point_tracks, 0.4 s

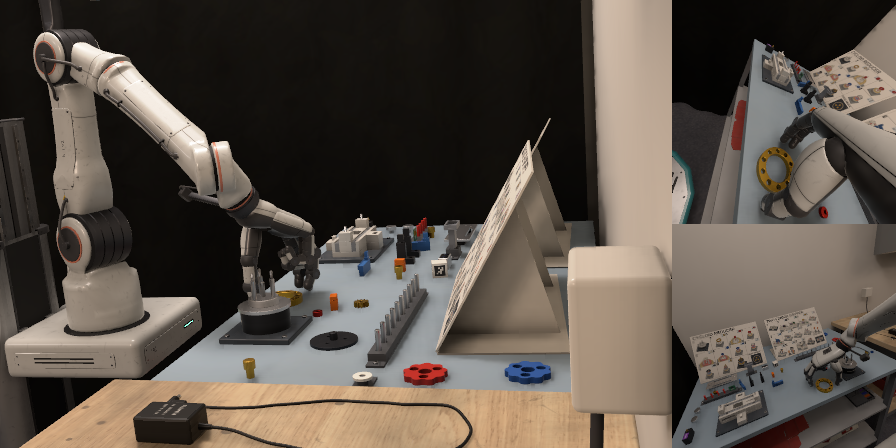R -107 123 1517, 10 97 21, 69 -22 69, 100, tips 22 6 177, 33 127 178, 8 128 178, -14 57 94, -30 55 85. Base. Camera 424, -9 -98 -19
0: (271.8, 226.3, 1.491)
1: (255.3, 296.2, 1.476)
2: (301.8, 278.7, 1.558)
3: (0.022, 0.006, 0.177)
4: (0.033, 0.127, 0.178)
5: (0.008, 0.128, 0.178)
6: (-0.014, 0.057, 0.094)
7: (-0.030, 0.055, 0.085)
base: (0.000, 0.000, 0.000)

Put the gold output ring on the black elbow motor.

0: (271.8, 231.2, 1.494)
1: (255.6, 301.1, 1.478)
2: (301.9, 283.4, 1.560)
